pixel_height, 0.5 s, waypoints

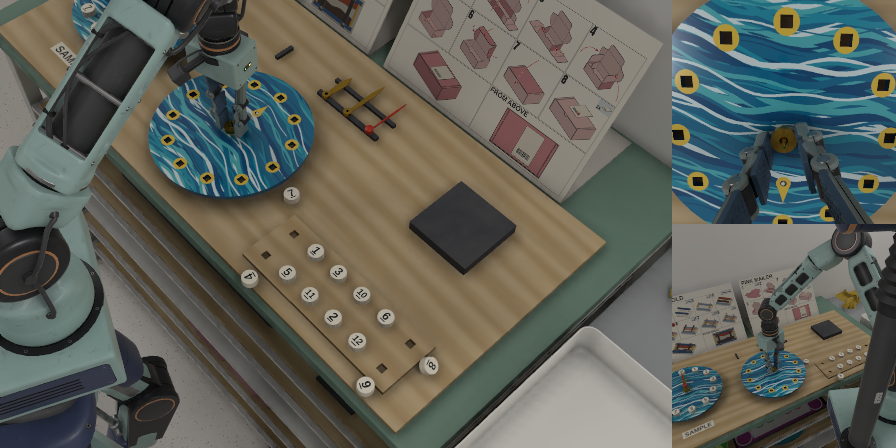R -175 1126 977, 0 100 0, -85 0 52, 25. Base. Camera 1192, 0 83 56, 100 0 0

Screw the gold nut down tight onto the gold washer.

R230120064499621500494 B500500500
